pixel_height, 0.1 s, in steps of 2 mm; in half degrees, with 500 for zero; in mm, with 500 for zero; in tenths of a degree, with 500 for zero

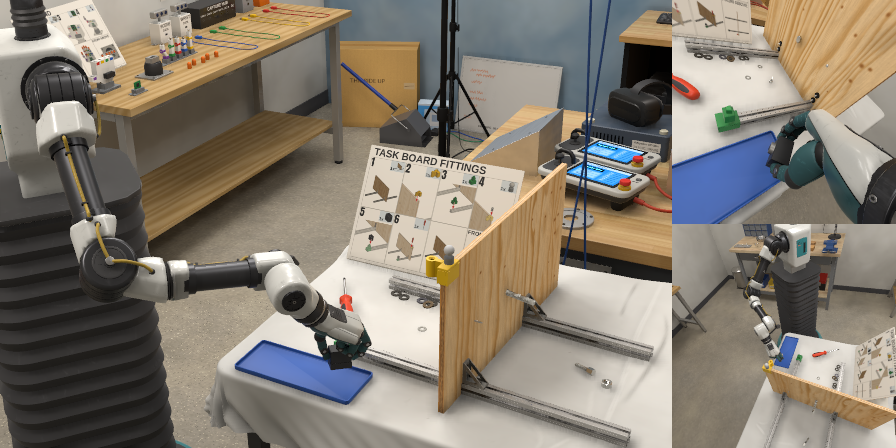R -27 1015 1521, -7 97 23, 98 3 20, 35, tips 15 22 124, 24 72 125, 6 73 125, -10 43 56, -22 42 51. Base. Camera 1853, -1 44 90, 100 3 0

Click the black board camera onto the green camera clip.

R339348421497520500485t505541482i498478493m499480492r500500500l501500501 B500500500
